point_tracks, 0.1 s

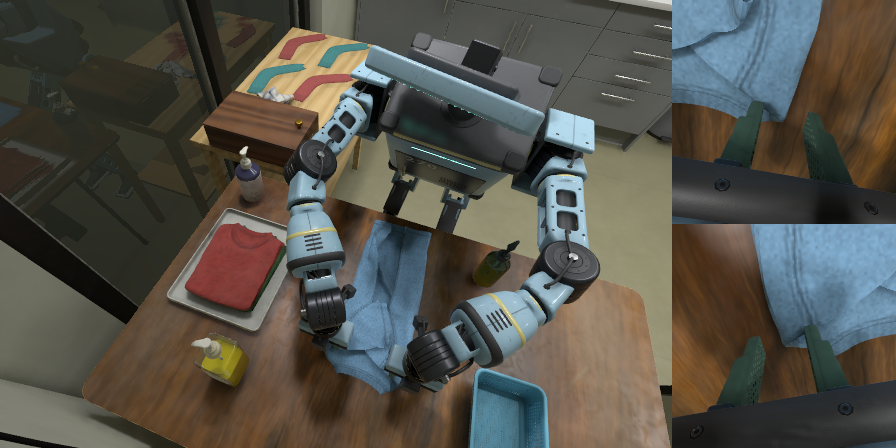R -19 280 803, 1 58 81, 93 30 -23, 36. L 151 347 760, -9 56 83, 92 36 -14, 36. Base. Camera 871, 4 -57 -82
0: (325.4, 322.6, 0.706)
1: (316.3, 335.3, 0.810)
2: (337.9, 344.2, 0.797)
10: (416.9, 364.8, 0.661)
11: (413.3, 381.0, 0.756)
12: (389.7, 370.4, 0.764)
base: (0.000, 0.000, 0.000)

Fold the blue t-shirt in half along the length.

0: (324.5, 323.6, 0.714)
1: (315.3, 335.9, 0.818)
2: (336.6, 344.7, 0.805)
10: (417.2, 366.0, 0.668)
11: (414.0, 382.2, 0.762)
12: (390.6, 371.7, 0.771)
